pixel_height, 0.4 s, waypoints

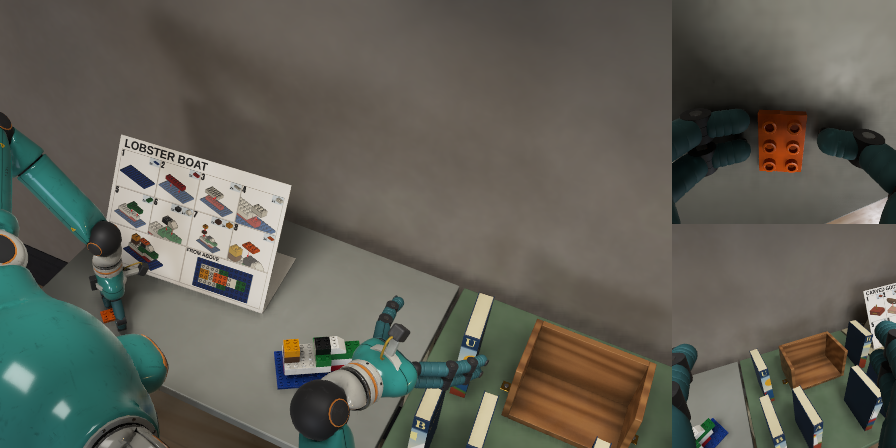R 191 903 752, 68 21 70, 71 4 -71, 126, tips 0 -75 146, 12 74 147, -12 74 147. L -402 1438 1223, -1 100 0, 42 0 -91, 44, tips 0 31 130, 12 -30 131, -12 -30 131. Base. Camera 1439, 4 68 73, 100 -6 0

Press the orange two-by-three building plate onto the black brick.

R434335536 L116314001500500499489t500494500i500505500m500505500 B500500500
